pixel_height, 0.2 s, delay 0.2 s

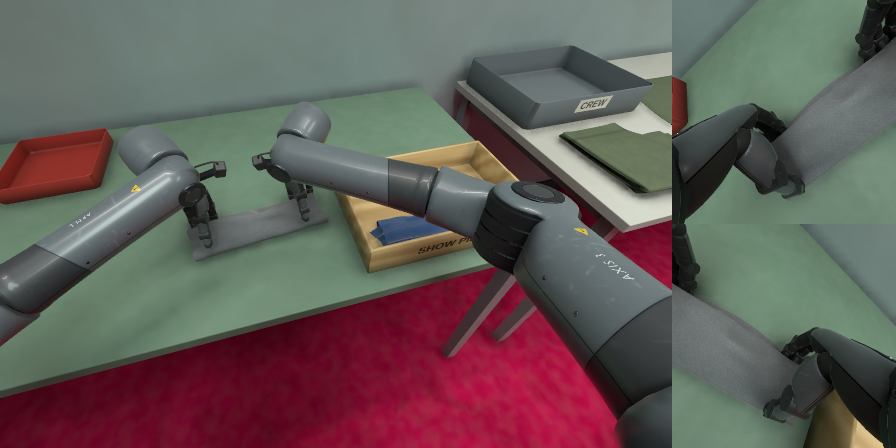R -80 507 502, 9 95 -28, -30 30 91, 70, tips 17 3 124, 27 90 125, 6 90 125, -16 90 121. L -271 505 428, 11 94 -32, 29 -34 -89, 70, tips 17 -3 124, 28 -90 125, 6 -90 125, -16 -90 121. Base. Head 0 49. Camera 536, 0 75 66, 100 0 0

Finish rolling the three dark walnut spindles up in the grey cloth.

R300206028499500500499t500501500i500500501m500499500r500499500 L207230030499500500499t500500500i499504500m500501500r500500500 B500500500 E500500
